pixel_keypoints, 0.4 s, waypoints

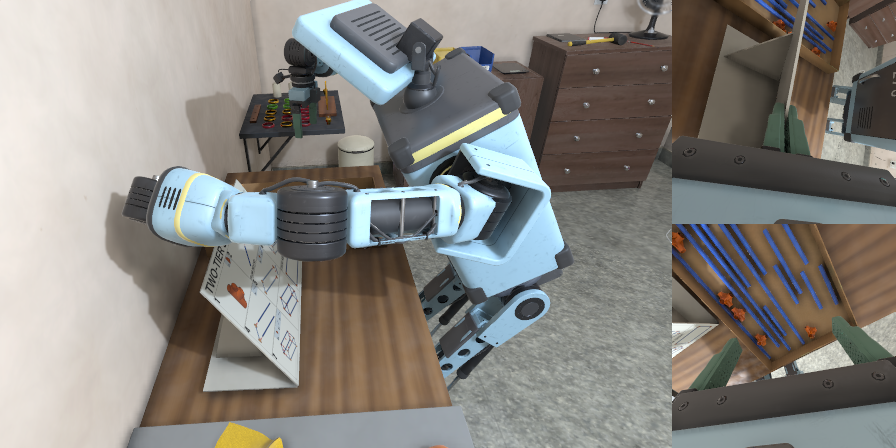R -88 -289 1280, 3 84 54, 30 -53 80, 110. L -231 19 904, 39 26 88, 86 -45 -24, 3. Base. Camera 770, -3 -83 -55

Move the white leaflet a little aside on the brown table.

R467292500461365500477342500 L351495506393515507387521505
